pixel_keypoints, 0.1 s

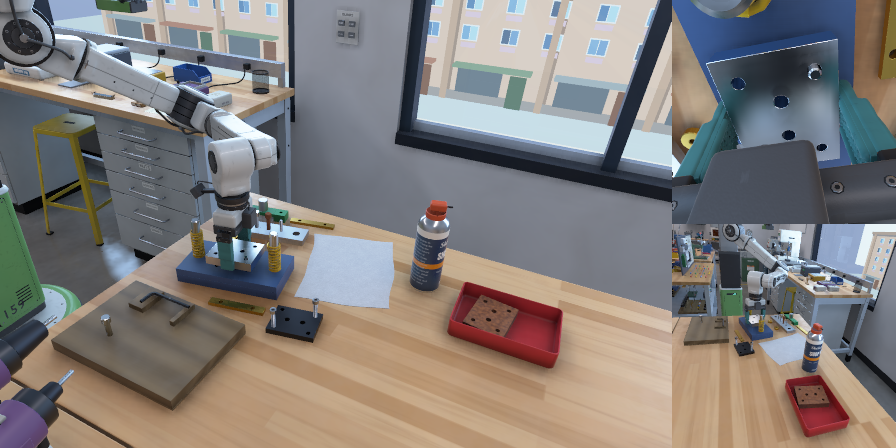R -219 63 1057, -5 86 52, -24 49 -84, 80. Base. Camera 667, 4 -86 -51

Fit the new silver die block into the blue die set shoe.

R397472501408527497391560505 B500500500
